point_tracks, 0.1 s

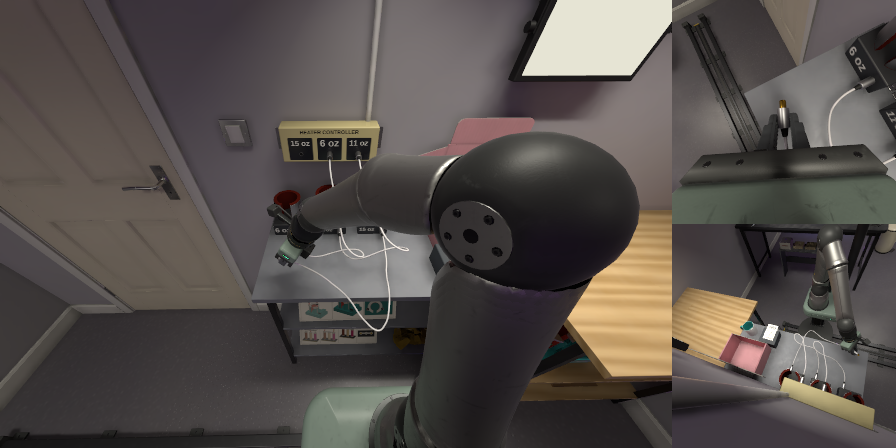R -143 96 635, -45 52 73, 36 -63 68, 17. Base. Head -1 43. Camera 1470, 0 -73 -68
0: (298.5, 236.9, 0.548)
1: (281.1, 261.9, 0.623)
2: (287.8, 252.3, 0.648)
base: (0.000, 0.000, 0.000)
head: (-0.015, 0.750)

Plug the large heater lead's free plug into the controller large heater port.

0: (294.4, 221.7, 0.510)
1: (280.2, 244.7, 0.599)
2: (285.4, 240.1, 0.611)
head: (-0.017, 0.751)
